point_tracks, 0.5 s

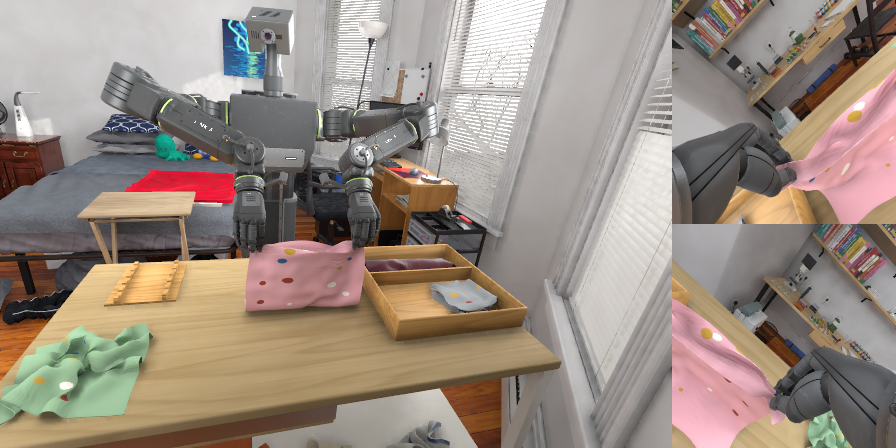R -170 48 722, -7 94 33, 26 34 -91, 0, tips 13 31 104, 18 43 106, 3 44 106, -11 38 102, -23 40 92. L 47 45 781, -7 94 33, -26 -34 90, 0, tips 14 -35 103, 19 -47 106, 5 -43 104, -11 -39 102, -23 -40 92. Base. Camera 499, 8 -93 -37
0: (255.7, 191.1, 0.682)
1: (255.7, 243.5, 0.731)
2: (256.1, 247.2, 0.713)
3: (0.013, 0.031, 0.104)
4: (0.018, 0.043, 0.106)
5: (0.003, 0.044, 0.106)
6: (-0.011, 0.038, 0.102)
7: (-0.023, 0.040, 0.092)
10: (360.3, 192.1, 0.741)
11: (353.8, 240.5, 0.790)
12: (356.4, 243.9, 0.772)
13: (0.014, -0.035, 0.103)
14: (0.019, -0.047, 0.106)
15: (0.005, -0.043, 0.104)
16: (-0.011, -0.039, 0.102)
17: (-0.023, -0.040, 0.092)
base: (0.000, 0.000, 0.000)

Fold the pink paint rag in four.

0: (256.6, 220.7, 0.671)
1: (256.5, 272.9, 0.716)
2: (256.9, 277.2, 0.698)
3: (0.019, 0.070, 0.079)
4: (0.014, 0.017, 0.092)
5: (0.004, 0.029, 0.098)
10: (362.5, 219.3, 0.730)
11: (356.6, 267.6, 0.775)
12: (359.4, 271.4, 0.757)
13: (0.019, -0.070, 0.080)
14: (0.015, -0.022, 0.093)
15: (0.004, -0.034, 0.099)
16: (-0.011, -0.040, 0.102)
17: (-0.023, -0.041, 0.092)
